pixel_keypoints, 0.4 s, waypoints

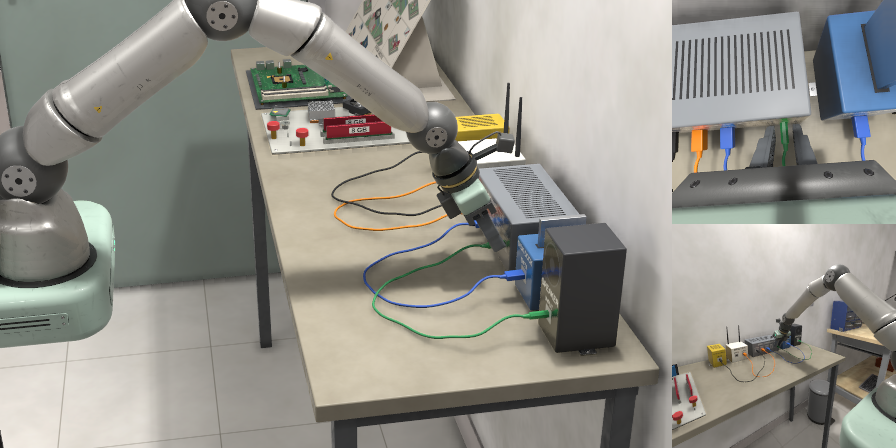R 250 23 1774, 48 74 46, 15 45 -88, 22. Base. Camera 893, -2 -89 -46

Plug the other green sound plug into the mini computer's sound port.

R617416493643486503657521483
